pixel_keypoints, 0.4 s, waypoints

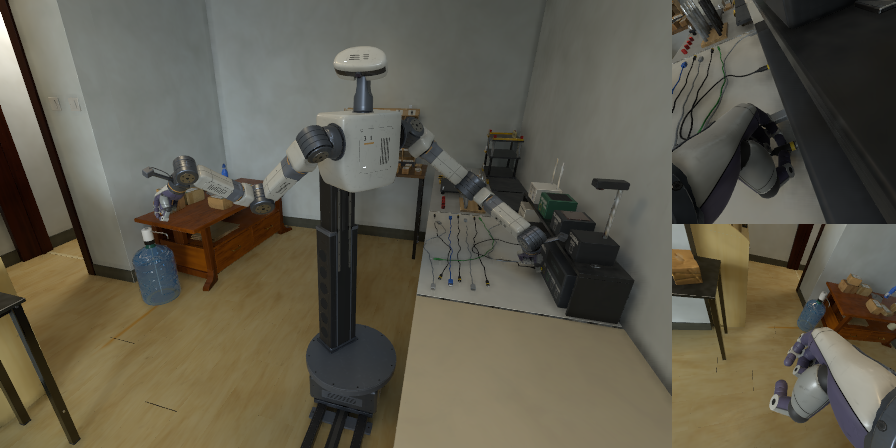R -603 -12 1154, -23 96 15, -69 -28 67, 11, tips 17 28 106, 17 66 108, 7 43 74, -10 40 66, -21 39 59. L 803 185 1345, 33 90 28, -25 37 -89, 0, tips 17 -37 106, 18 -57 108, 7 -45 62, -10 -43 56, -23 -42 50. Base. Camera 719, -1 -92 -39

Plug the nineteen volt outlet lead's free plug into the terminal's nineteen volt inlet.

R330442500327495497323490503t500500500i500500500m500500500r500500500l500500500 L697528497703569497702566497t506471476i508529474m500500499r500500500l501499499 B500500500
